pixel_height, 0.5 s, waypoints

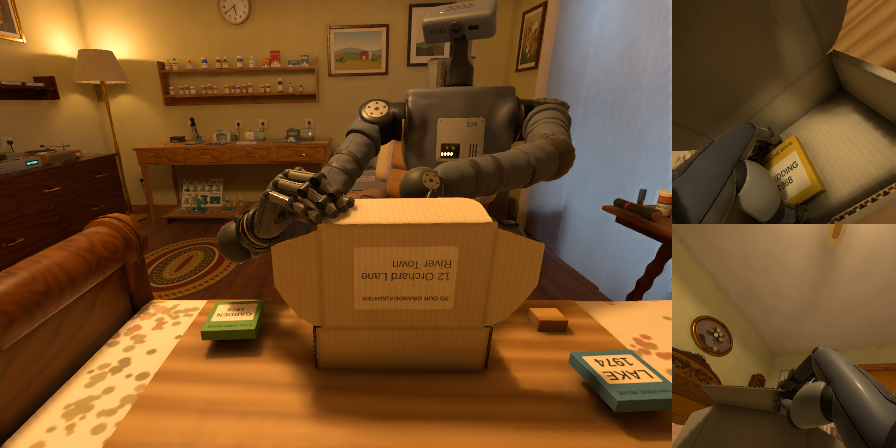R 6 128 442, 84 9 -53, -1 -98 -18, 0, tips 16 40 124, 19 52 126, 4 52 125, -14 51 123, -28 49 110. L 119 334 477, 0 100 -1, 4 1 100, 74, tips 16 -2 125, 21 -91 125, 4 -92 125, -12 -91 122, -28 -89 109. Base. Camera 362, -1 32 95, 100 2 0

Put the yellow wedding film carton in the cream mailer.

R342217219499499500500t497524489i500482493m500492496r503488495l500500500 L415328022501500500485t500470498i500516500m500508500r500503500l500499500 B500500500
